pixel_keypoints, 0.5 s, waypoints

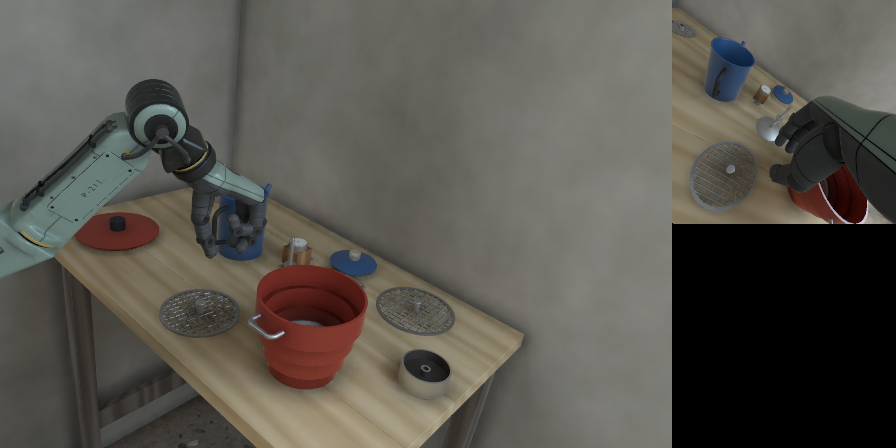R -182 33 863, -13 89 43, 73 -20 65, 29, tips 19 32 148, 31 81 150, 8 80 150, -14 49 80. Base. Camera 589, 14 -89 -43

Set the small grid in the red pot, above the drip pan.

R369483562356583559376569558t500500500r500500499 B500500500
